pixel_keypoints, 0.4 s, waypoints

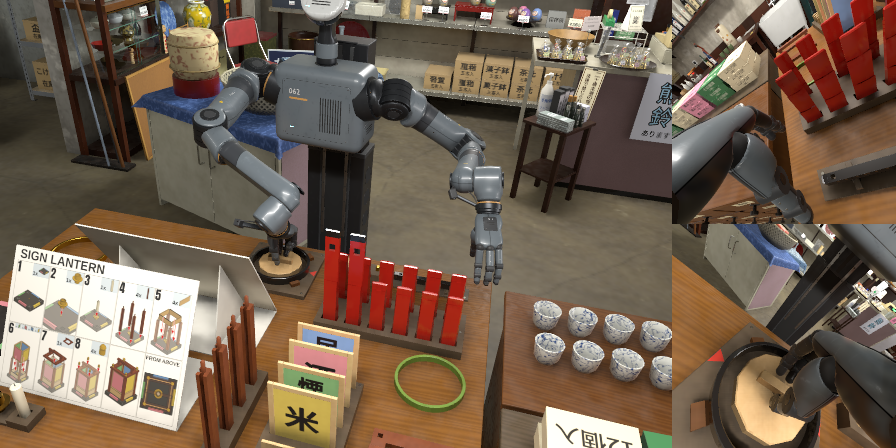R -156 87 1563, -5 84 54, 25 -51 82, 26, tips 16 25 124, 25 69 125, 6 68 125, -13 40 67. L 364 107 1450, -4 85 52, 2 -52 85, 96, tips 17 13 122, 29 -106 123, 6 -107 125, -18 -107 121. Base. Camera 938, 4 -86 -51

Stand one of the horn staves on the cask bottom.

R443475489t500499500i500499500m500500500r500500500 L648501500 B500500500
